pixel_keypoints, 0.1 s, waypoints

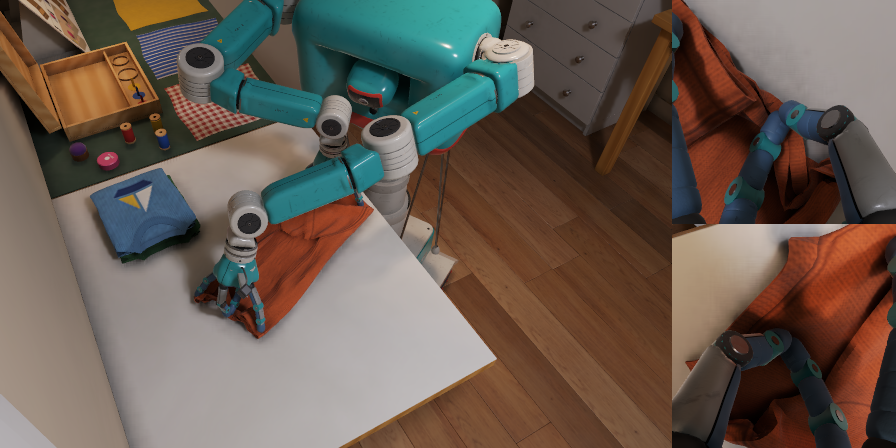R -10 -77 1340, -3 67 74, -51 63 -59, 0, tips 0 -3 123, 76 0 122, 0 5 123, -75 0 121. L -209 168 1121, -23 87 44, -46 30 -84, 0, tips 0 5 123, 75 0 121, 0 -3 124, -76 0 122. Base. Camera 982, 0 -65 -76

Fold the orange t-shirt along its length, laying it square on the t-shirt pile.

R497391505498445505494452505t500506496i500500500m500489493r499500500 L403549501390631500396624500t500491495i501500500m500513492r500500500 B500500500
